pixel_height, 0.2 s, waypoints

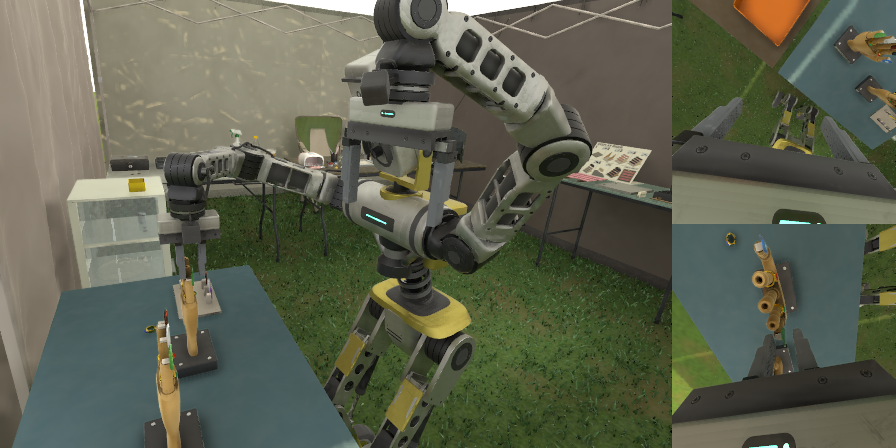R -274 375 733, 0 100 0, 90 0 43, 26. L 73 134 468, 0 100 0, -78 0 63, 110. Base. Camera 612, 2 33 94, 100 -5 0

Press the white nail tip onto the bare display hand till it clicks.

R191256265500500500500 L389202478 B500500500
